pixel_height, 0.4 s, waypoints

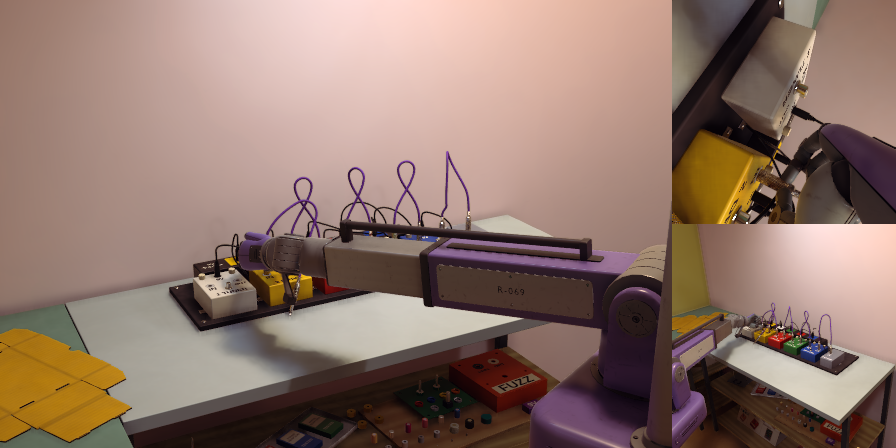R -162 708 1746, 22 37 90, -97 2 23, 0, tips 16 37 104, 19 56 103, 7 32 70, -8 29 64, -17 31 56. Base. Camera 797, -1 34 94, 100 2 0

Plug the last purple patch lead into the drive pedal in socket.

R267260087500500500501t504518488i504485489m500500502r500500501l501500502 B500500500
